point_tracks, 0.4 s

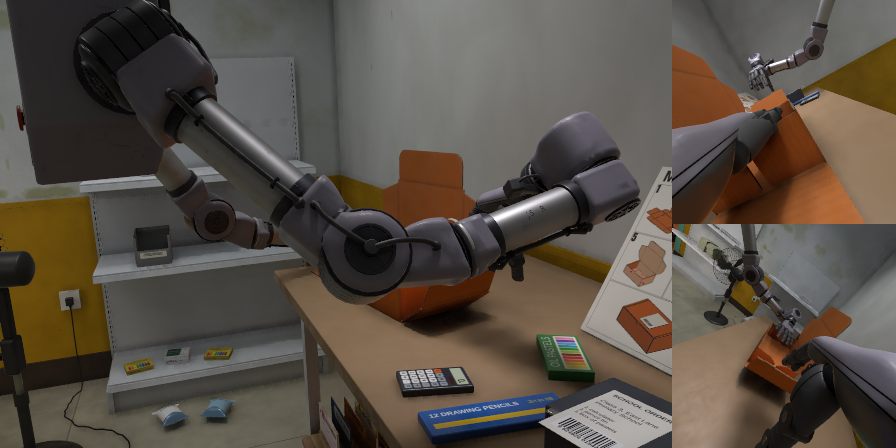R 238 49 848, -4 92 39, -39 -37 84, 96, tips 15 -13 123, 26 104 125, 5 106 125, -16 106 122, -40 102 103. L 62 133 1210, 15 95 -29, -46 32 83, 28, tips 50 -105 74, 30 -143 97, 5 -154 102, -20 -145 97, -44 -122 85. Base. Camera 387, -5 -98 -21
0: (502.9, 180.2, 0.801)
1: (516.1, 271.8, 0.799)
2: (468.4, 239.9, 0.896)
3: (0.015, -0.013, 0.123)
4: (0.026, 0.104, 0.125)
5: (0.005, 0.106, 0.125)
6: (-0.016, 0.106, 0.122)
7: (-0.040, 0.102, 0.103)
10: (354.7, 231.6, 1.245)
11: (357.9, 286.5, 1.230)
12: (369.0, 281.4, 1.191)
13: (0.050, -0.105, 0.074)
14: (0.030, -0.143, 0.097)
15: (0.005, -0.154, 0.102)
16: (-0.020, -0.145, 0.097)
17: (-0.044, -0.122, 0.085)
base: (0.000, 0.000, 0.000)

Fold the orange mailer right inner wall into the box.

0: (500.1, 197.6, 0.821)
1: (514.4, 284.7, 0.820)
2: (467.2, 259.2, 0.904)
3: (0.015, -0.001, 0.124)
4: (0.025, 0.098, 0.125)
5: (0.005, 0.095, 0.125)
6: (-0.016, 0.099, 0.122)
7: (-0.038, 0.093, 0.107)
10: (353.9, 236.1, 1.245)
11: (356.2, 291.1, 1.230)
12: (367.6, 286.0, 1.190)
13: (0.051, -0.105, 0.074)
14: (0.030, -0.142, 0.098)
15: (0.005, -0.153, 0.102)
16: (-0.020, -0.144, 0.097)
